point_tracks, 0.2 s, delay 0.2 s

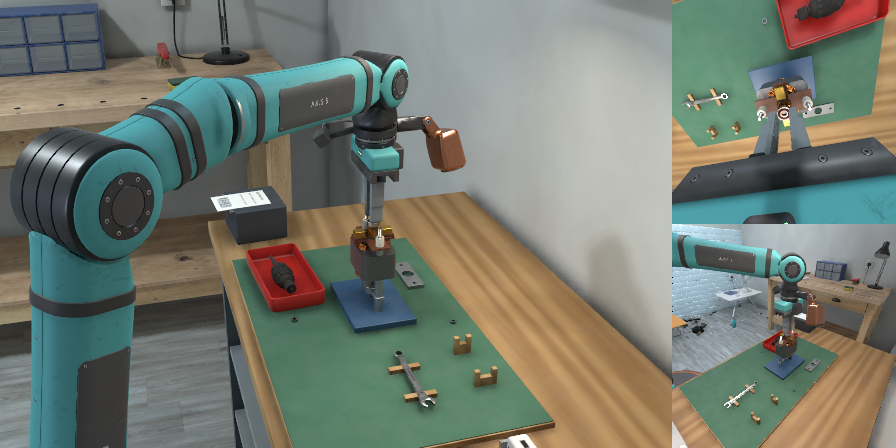R 63 -21 1286, 1 90 43, -27 -41 87, 16. Camera 728, -1 -90 -43
0: (373.7, 142.5, 1.234)
1: (376.0, 214.9, 1.270)
2: (369.4, 206.5, 1.301)

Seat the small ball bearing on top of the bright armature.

0: (373.2, 146.0, 1.237)
1: (374.9, 217.5, 1.275)
2: (369.4, 210.3, 1.301)
